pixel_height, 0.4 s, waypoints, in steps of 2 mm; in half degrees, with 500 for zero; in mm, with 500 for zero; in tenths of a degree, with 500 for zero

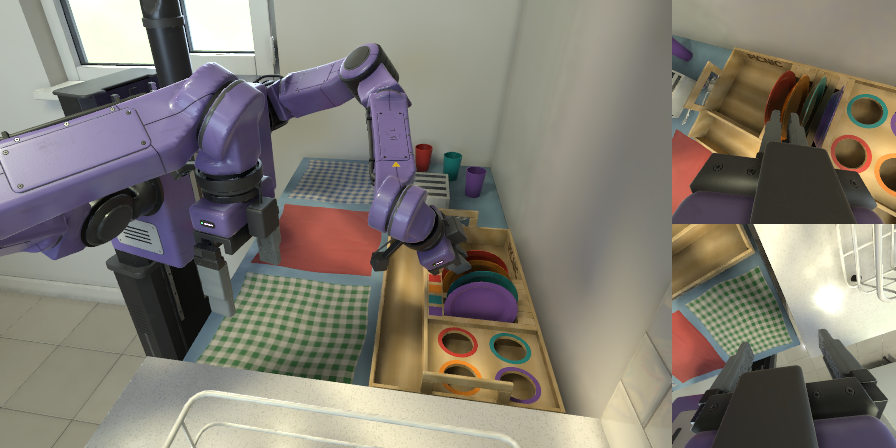R -117 338 410, 0 100 0, -40 0 -92, 94. L 205 457 589, 60 72 34, 10 36 -93, 13. Base. Camera 1405, -1 54 84, 100 2 0

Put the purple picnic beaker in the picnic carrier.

R247276533 L457234495500501501513 B500500499
